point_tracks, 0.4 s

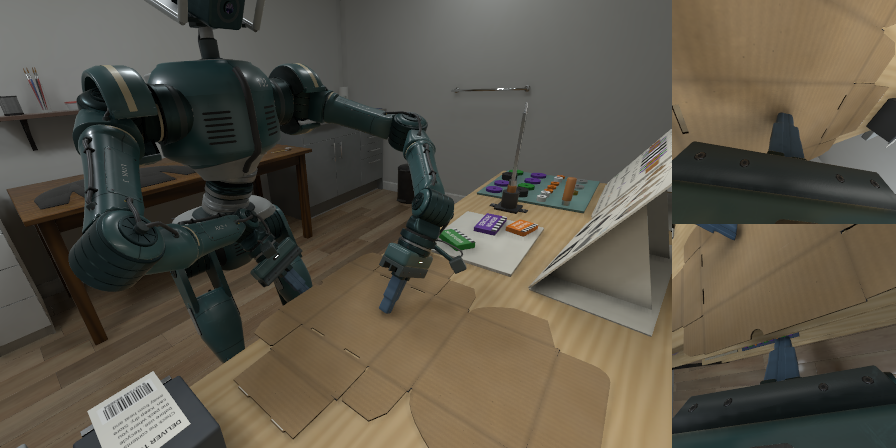R -70 156 735, 67 73 12, -61 63 -48, 0. L 99 159 626, -39 91 12, -62 -16 -77, 0. Base. Camera 1224, -5 -91 -41
0: (268.2, 253.3, 0.721)
1: (307.4, 287.8, 0.740)
2: (301.7, 294.2, 0.731)
10: (411.8, 249.2, 0.611)
11: (383.3, 304.9, 0.618)
12: (388.4, 304.5, 0.634)
base: (0.000, 0.000, 0.000)

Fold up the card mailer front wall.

0: (273.5, 244.9, 0.692)
1: (314.2, 281.2, 0.710)
2: (308.3, 287.8, 0.701)
10: (411.9, 252.4, 0.614)
11: (383.7, 307.8, 0.621)
12: (388.8, 307.3, 0.637)
